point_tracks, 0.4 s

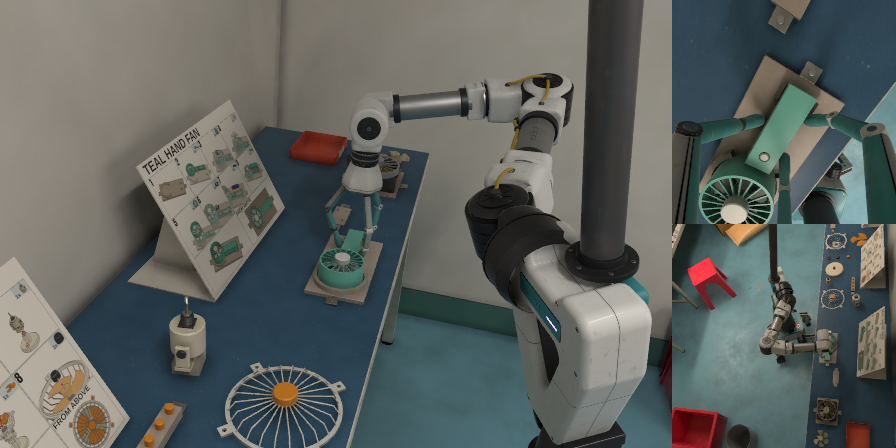R 43 47 1403, -8 87 49, 97 18 -16, 57, tips 0 -35 199, 30 18 199, -30 18 199. Base. Camera 760, 8 -87 -49
0: (359.5, 196.5, 1.344)
1: (337.4, 240.9, 1.409)
2: (370.9, 247.3, 1.397)
3: (0.000, -0.035, 0.199)
4: (0.030, 0.018, 0.199)
5: (-0.030, 0.018, 0.199)
base: (0.000, 0.000, 0.000)

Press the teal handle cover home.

0: (359.6, 188.0, 1.334)
1: (337.4, 233.0, 1.399)
2: (371.3, 239.4, 1.387)
4: (0.029, 0.019, 0.199)
